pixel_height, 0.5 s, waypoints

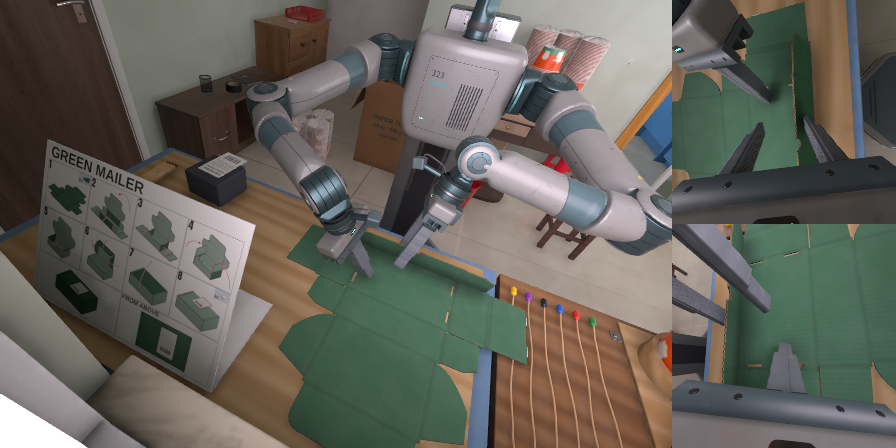R 144 561 466, 48 88 3, -53 32 -78, 0. L 221 508 486, -30 95 -11, 33 21 92, 70. Base. Camera 585, 8 67 74, 99 -13 0

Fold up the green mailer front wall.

R365272014501500500500 L397266054495499502499 B500500500
